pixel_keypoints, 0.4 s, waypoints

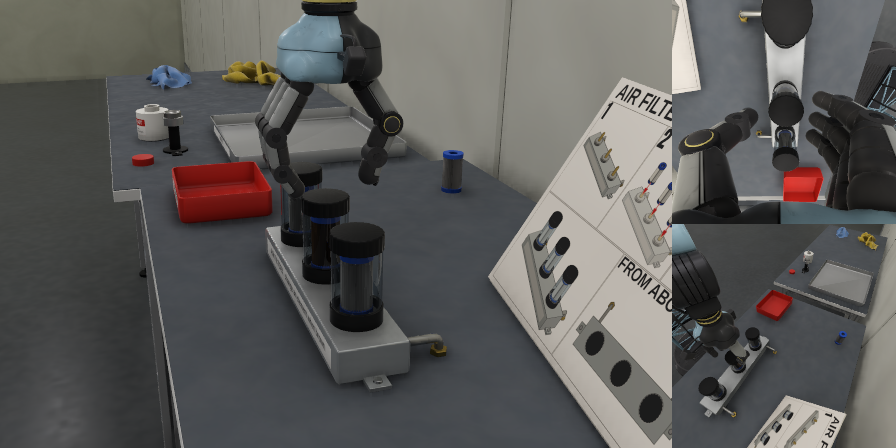R -8 -64 863, -1 93 36, -97 8 -22, 70, tips 0 -48 176, 30 45 178, 0 45 178, -30 45 178. Camera 425, 0 -93 -36

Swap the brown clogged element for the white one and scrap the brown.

R492299512527447511456456512t500500500i500500500m500500500r500500500
